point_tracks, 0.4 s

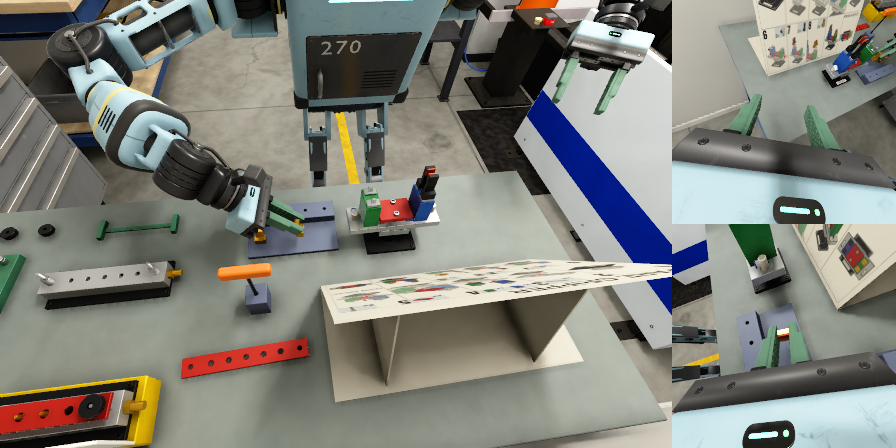R -75 -1 601, 74 39 55, -1 82 -57, 15. L 436 -221 575, -36 92 12, -89 -38 25, 60. Base. Camera 566, 2 -57 -82
0: (236.8, 194.4, 0.535)
1: (295.5, 214.9, 0.611)
2: (294.1, 230.2, 0.592)
10: (610.1, 33.1, 0.560)
11: (554.9, 93.5, 0.585)
12: (603.5, 106.4, 0.565)
base: (0.000, 0.000, 0.000)

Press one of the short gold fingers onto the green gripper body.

0: (257.9, 157.9, 0.513)
1: (314.4, 199.8, 0.568)
2: (310.2, 208.3, 0.557)
10: (610.2, 33.1, 0.560)
11: (555.0, 93.5, 0.585)
12: (603.5, 106.3, 0.565)
